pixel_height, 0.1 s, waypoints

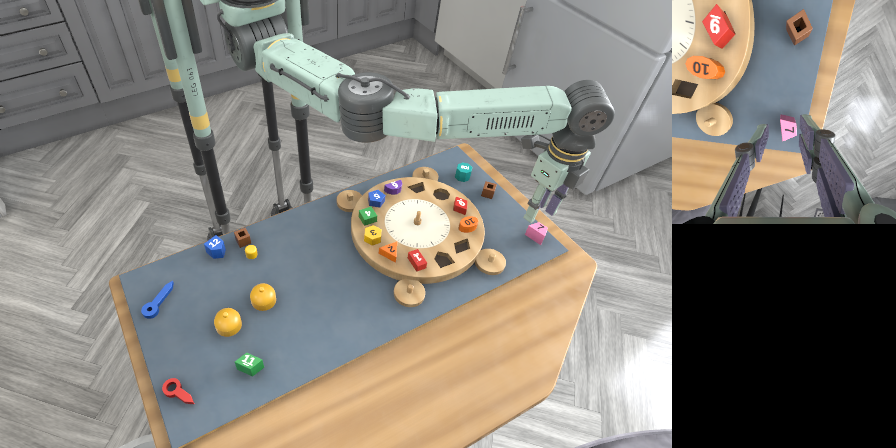R 408 747 691, -1 100 1, 81 0 59, 39. Base. Camera 838, 0 75 66, 100 0 0

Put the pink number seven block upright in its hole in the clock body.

R544211085499492499500 B499500500
